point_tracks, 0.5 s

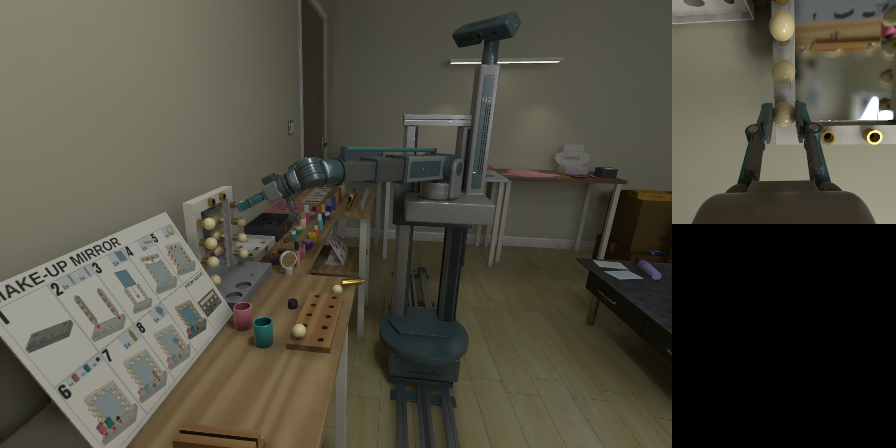R -271 -57 1066, -88 37 29, -18 30 -94, 26. Base. Camera 492, 1 -96 -29
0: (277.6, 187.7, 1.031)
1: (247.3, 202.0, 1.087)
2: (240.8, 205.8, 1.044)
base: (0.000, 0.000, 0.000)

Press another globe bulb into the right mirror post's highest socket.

0: (263.9, 182.7, 1.032)
1: (234.0, 201.0, 1.078)
2: (231.0, 202.6, 1.060)
